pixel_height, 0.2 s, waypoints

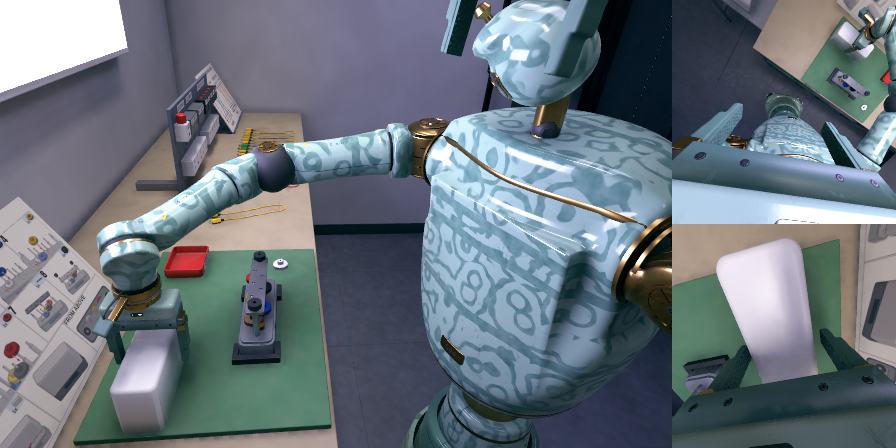R -291 552 523, 0 100 0, -99 0 -10, 96. L 141 36 383, -15 99 -8, -44 0 90, 110. Base. Camera 631, 2 48 88, 100 -4 0

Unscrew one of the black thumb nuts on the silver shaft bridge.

R151347094 L501048594 B500500500
